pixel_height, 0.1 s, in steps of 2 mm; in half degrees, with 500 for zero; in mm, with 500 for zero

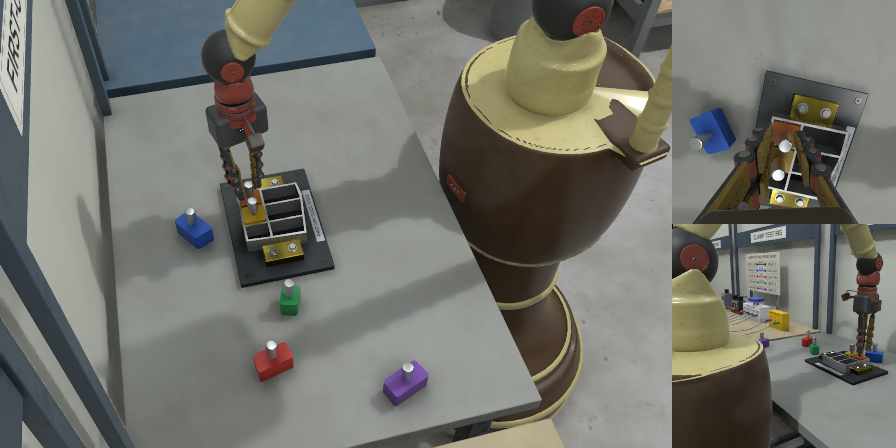R -159 958 895, 1 100 0, 87 -1 49, 26. Camera 1866, 0 77 64, 100 0 0

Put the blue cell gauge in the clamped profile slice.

R234171471500493500518
